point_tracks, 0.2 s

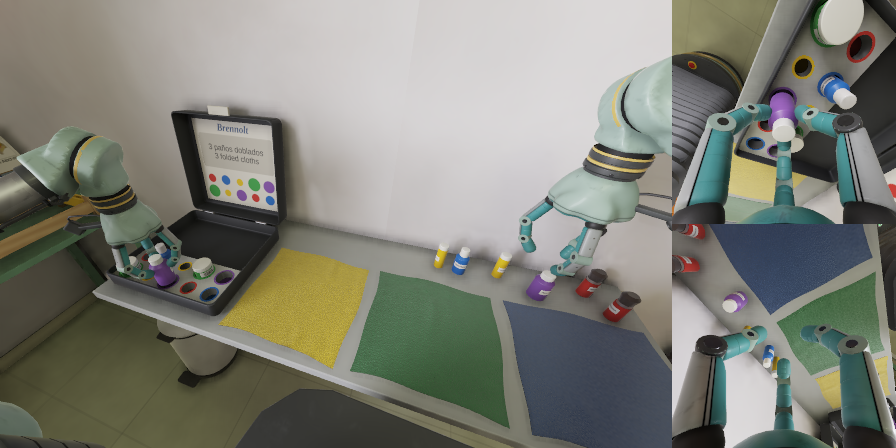R 362 51 430, 0 81 59, -98 12 -16, 45, tips 0 -31 147, 27 15 147, -27 15 147. L -378 83 546, 2 78 63, -67 -46 59, 30, tips 0 22 147, 21 -12 147, -20 -11 146. Base. Head 20 36. Camera 476, 0 -81 -59
0: (594.7, 190.3, 0.359)
1: (567.7, 251.0, 0.435)
2: (535.0, 256.2, 0.425)
3: (0.000, -0.031, 0.147)
4: (0.027, 0.015, 0.147)
5: (-0.027, 0.015, 0.147)
10: (127.0, 217.4, 0.471)
11: (154.0, 255.7, 0.561)
12: (160.2, 268.7, 0.532)
13: (0.000, 0.022, 0.147)
14: (0.021, -0.012, 0.147)
15: (-0.020, -0.011, 0.146)
base: (0.000, 0.000, 0.000)
head: (0.349, 0.629)

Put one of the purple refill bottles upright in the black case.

0: (594.8, 190.3, 0.359)
1: (567.7, 251.0, 0.435)
2: (535.0, 256.2, 0.425)
3: (0.000, -0.031, 0.146)
10: (129.8, 220.5, 0.476)
11: (156.9, 259.7, 0.562)
12: (161.3, 268.8, 0.542)
13: (0.000, 0.014, 0.144)
14: (0.011, -0.005, 0.143)
15: (-0.011, -0.006, 0.142)
